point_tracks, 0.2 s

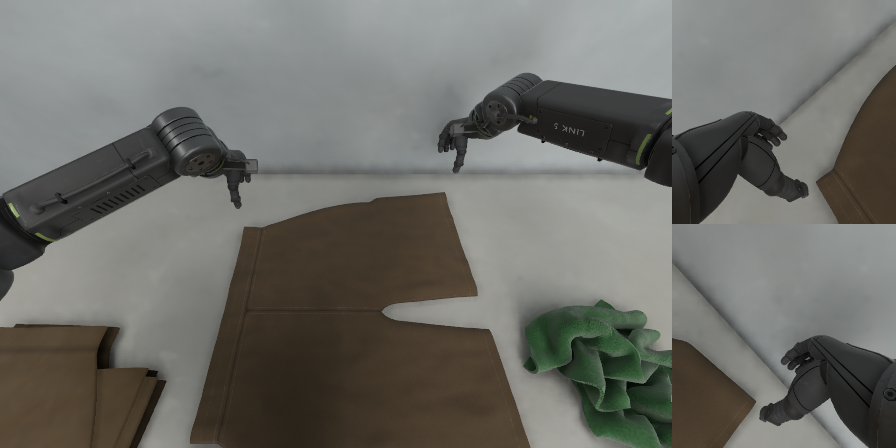R 252 -148 676, 0 66 75, -16 -75 65, 60, tips 12 3 105, 18 75 105, 3 76 105, -10 76 102, -24 77 91. L -188 -68 607, 0 66 75, 0 75 -66, 60, tips 12 -3 105, 18 -76 105, 4 -75 105, -10 -76 102, -24 -78 91. Base. Head 0 49. Camera 1335, 0 -66 -75
0: (466.3, 105.3, 0.585)
1: (455.9, 167.8, 0.650)
2: (441.6, 146.1, 0.701)
3: (0.012, 0.003, 0.105)
4: (0.018, 0.075, 0.105)
5: (0.003, 0.076, 0.105)
6: (-0.010, 0.076, 0.102)
7: (-0.024, 0.077, 0.091)
10: (224.0, 136.5, 0.516)
11: (236.3, 203.2, 0.580)
12: (244.5, 175.8, 0.633)
13: (0.012, -0.003, 0.105)
14: (0.018, -0.076, 0.105)
15: (0.004, -0.075, 0.105)
16: (-0.010, -0.076, 0.102)
17: (-0.024, -0.078, 0.091)
base: (0.000, 0.000, 0.000)
head: (0.000, 0.850)

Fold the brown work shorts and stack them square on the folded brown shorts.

0: (462.5, 116.7, 0.603)
1: (452.7, 176.4, 0.668)
2: (438.9, 154.5, 0.720)
3: (0.013, 0.003, 0.105)
5: (0.003, 0.075, 0.105)
6: (-0.010, 0.077, 0.102)
7: (-0.023, 0.077, 0.091)
10: (227.9, 148.7, 0.535)
11: (239.4, 212.1, 0.599)
12: (247.1, 184.6, 0.652)
13: (0.013, -0.003, 0.105)
15: (0.004, -0.076, 0.105)
17: (-0.023, -0.078, 0.091)
